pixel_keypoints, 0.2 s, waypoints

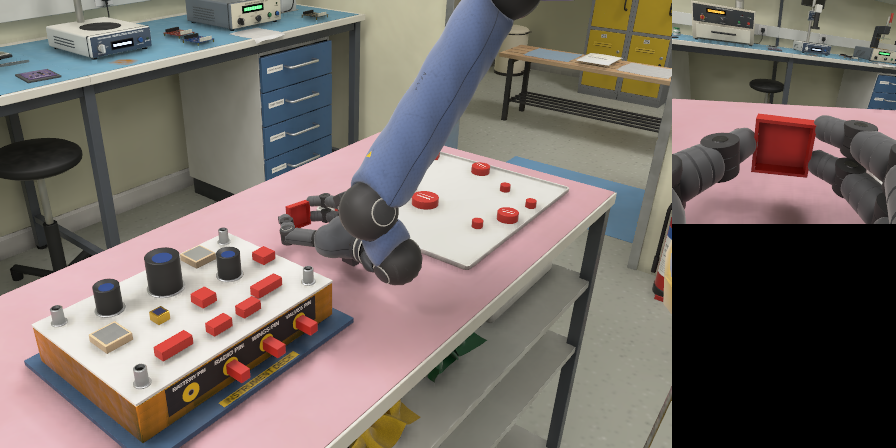R -63 -16 1231, -60 -27 75, 79 -34 50, 41, tips 0 -32 176, 15 32 178, -15 30 178. Base. Camera 616, 0 -89 -46

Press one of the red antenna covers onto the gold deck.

R505527507456504510476492504t500515496i500489497m500488497 B500500500
